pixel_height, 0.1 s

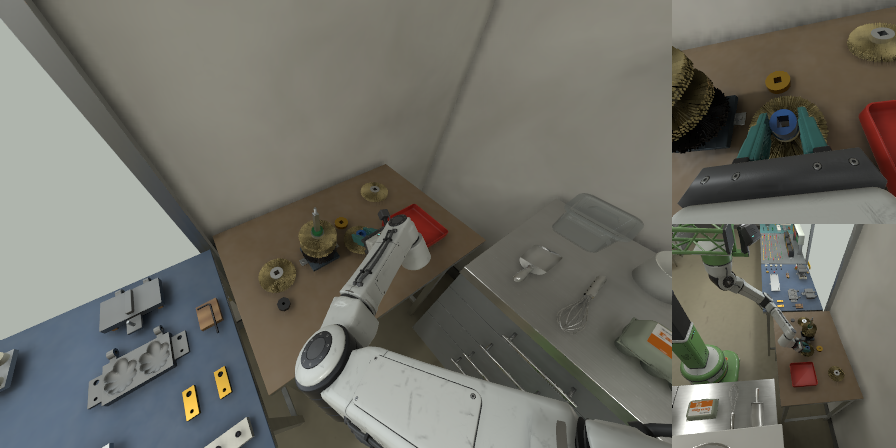R 86 607 461, -48 57 67, 82 0 58, 39. Base. Head -31 50. Camera 649, 0 77 64, 100 0 0

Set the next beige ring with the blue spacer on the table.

R360235033500500500494 B500500500
